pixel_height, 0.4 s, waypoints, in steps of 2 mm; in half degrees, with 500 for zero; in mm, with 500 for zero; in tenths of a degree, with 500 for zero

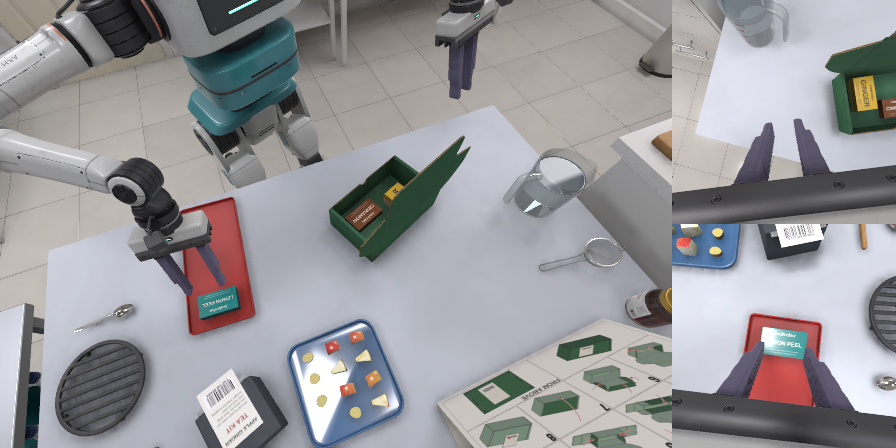R -304 640 200, 11 93 -36, -96 0 -29, 58. L 271 509 619, 20 96 -20, -72 0 -69, 30. Base. Camera 1496, -3 88 47, 100 4 0

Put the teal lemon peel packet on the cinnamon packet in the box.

R203282428501500500545 L459087493500500500500 B500500500
